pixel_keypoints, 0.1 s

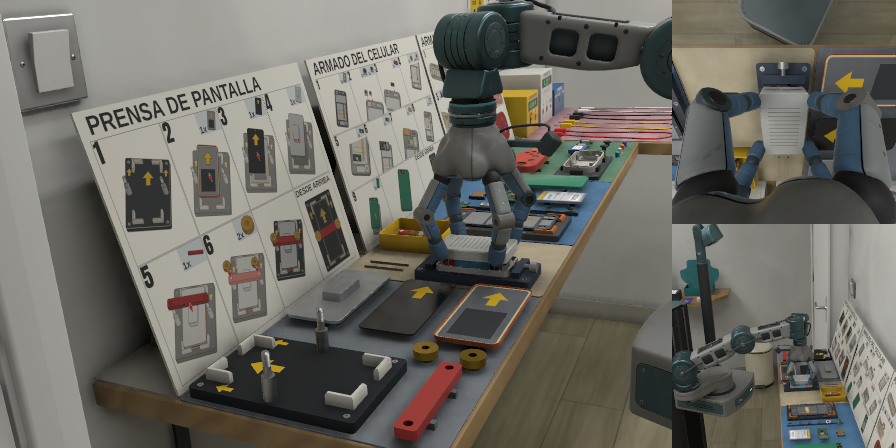R 188 23 983, 8 95 29, -95 16 -26, 84, tips 0 -51 157, 51 0 157, 0 51 157, -52 0 157. Camera 379, -8 -95 -30

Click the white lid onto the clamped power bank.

R637404503669526501609543505t500519496i468500491m500468491r531500491
